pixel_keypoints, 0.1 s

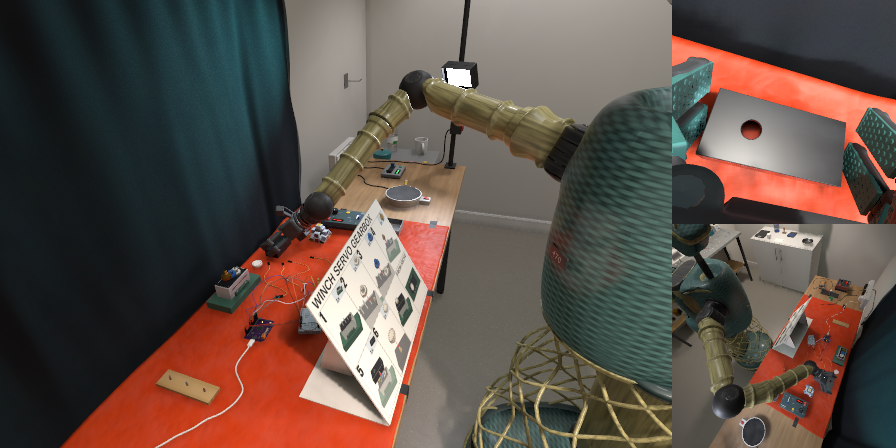R -202 59 1269, -65 48 58, 36 -48 80, 103. Base. Camera 701, -5 -87 -50

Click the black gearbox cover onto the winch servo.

R460500500 B500500500
